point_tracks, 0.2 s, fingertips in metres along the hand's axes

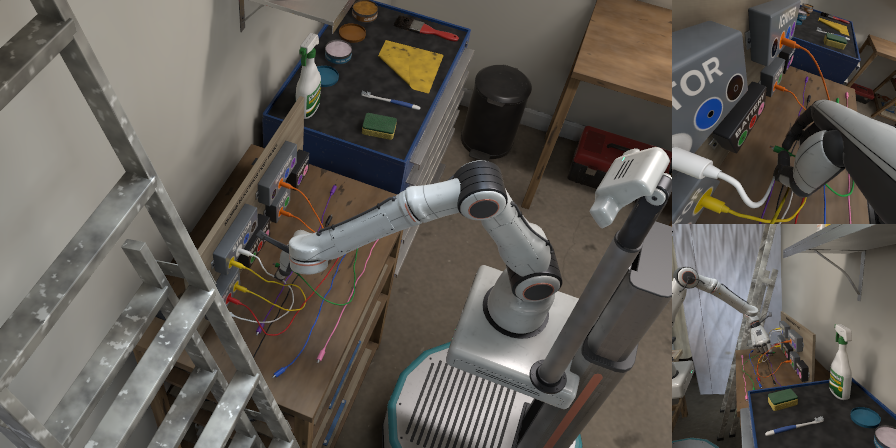R -140 121 2009, -43 57 70, 37 -60 71, 0, tips 25 57 154, 26 83 156, 9 64 89, -14 61 80, -31 59 72. Base. Camera 1737, 5 -61 -79
0: (299.6, 244.1, 1.925)
1: (279.9, 271.8, 2.002)
2: (283.1, 266.9, 2.016)
3 thumb: (0.025, 0.057, 0.154)
4 index: (0.026, 0.083, 0.156)
5 middle: (0.009, 0.064, 0.089)
6 ring: (-0.014, 0.061, 0.080)
7 little: (-0.031, 0.059, 0.072)
base: (0.000, 0.000, 0.000)

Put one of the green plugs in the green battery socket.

0: (297.3, 243.3, 1.925)
1: (277.3, 270.7, 2.002)
2: (280.5, 265.8, 2.016)
3 thumb: (0.026, 0.068, 0.148)
4 index: (0.028, 0.073, 0.151)
6 ring: (-0.014, 0.061, 0.079)
